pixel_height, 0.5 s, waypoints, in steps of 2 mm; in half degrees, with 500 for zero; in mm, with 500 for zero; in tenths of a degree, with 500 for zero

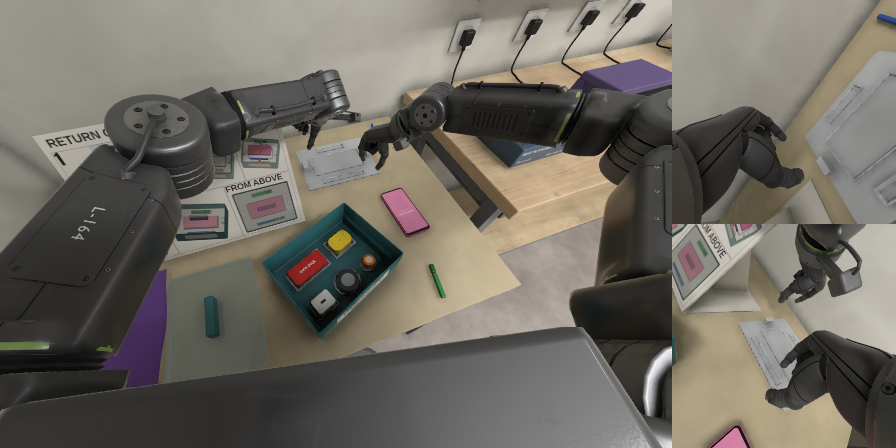R 88 425 465, -6 100 -5, -75 -1 67, 21, tips 13 16 105, 13 62 105, 6 36 62, -8 33 55, -18 33 50. L -79 413 543, -27 96 -1, 29 7 -95, 28, tips 13 -11 104, 13 -67 105, 5 -37 62, -9 -34 56, -18 -33 50. Base. Camera 1347, 0 84 54, 100 0 0

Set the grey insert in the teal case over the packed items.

R368135458498548501501t500499500m500500500r500500500l500500500 L302151444501497502501t500500500i500500500m500500500r500499500l500500499 B500500500
